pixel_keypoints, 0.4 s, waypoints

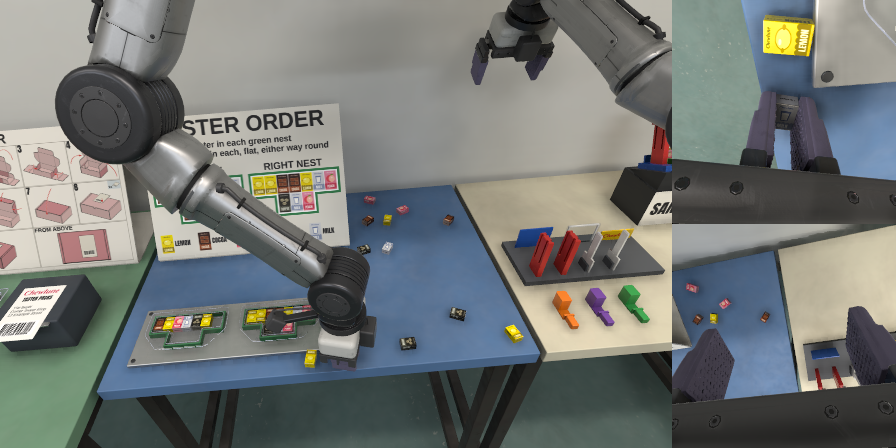R 316 -287 724, 4 48 87, 100 -8 0, 94. L 16 213 624, 6 77 63, 21 -63 75, 16. Base. Camera 576, -6 -77 -63

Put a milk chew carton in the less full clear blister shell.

R692178500 L505617486511676484507701491 B500500500
